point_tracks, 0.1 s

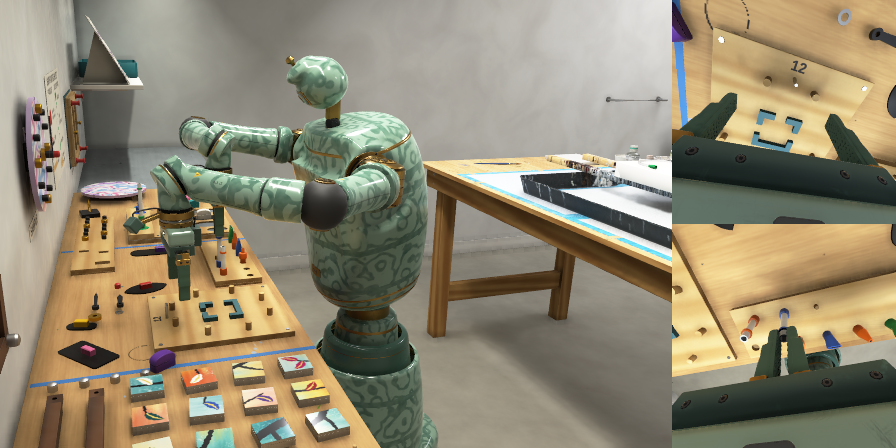R -283 15 1505, -3 96 27, -33 -26 91, 9. L -311 117 1231, -3 96 28, -40 -27 88, 110. Base. Camera 557, 3 -96 -28
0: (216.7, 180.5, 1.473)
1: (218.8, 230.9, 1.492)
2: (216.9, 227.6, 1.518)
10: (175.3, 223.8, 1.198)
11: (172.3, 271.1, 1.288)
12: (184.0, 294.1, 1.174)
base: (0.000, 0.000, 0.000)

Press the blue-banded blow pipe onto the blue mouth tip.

0: (216.8, 175.4, 1.469)
1: (218.5, 225.4, 1.492)
2: (217.2, 223.2, 1.510)
10: (175.3, 223.8, 1.198)
11: (172.2, 271.0, 1.288)
12: (184.0, 294.0, 1.174)
